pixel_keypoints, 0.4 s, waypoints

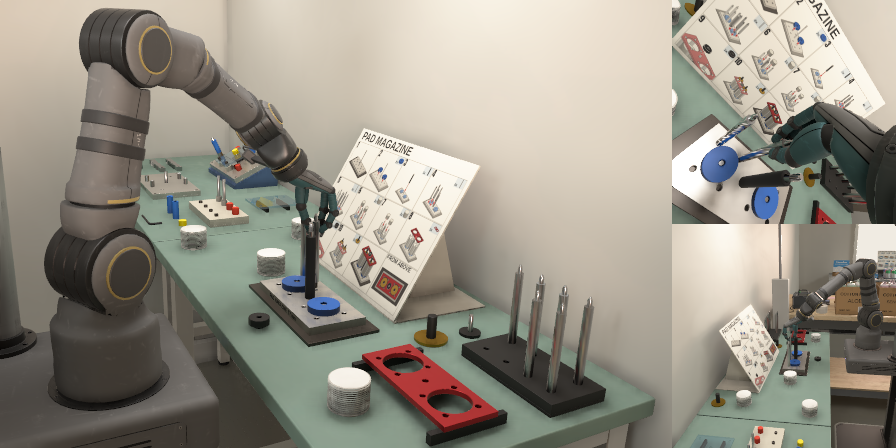R -36 4 1194, 0 96 27, 89 -12 44, 6, tips 12 28 105, 20 47 106, 5 48 105. Base. Camera 1340, 3 -96 -29

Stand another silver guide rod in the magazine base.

R478414503473514505483511502t500506498i499496499m500497500 B500500500
